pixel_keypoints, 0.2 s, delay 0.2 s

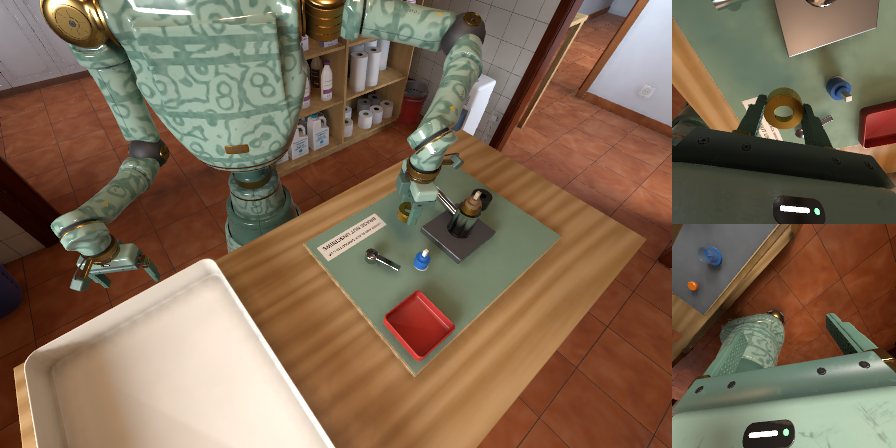R -527 142 791, -3 63 78, -99 11 -13, 110. L 178 -31 748, -3 62 78, 12 78 -61, 48. Base. Camera 1505, 3 -63 -78

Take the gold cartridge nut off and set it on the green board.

R270542500 L576458580568519576563492565
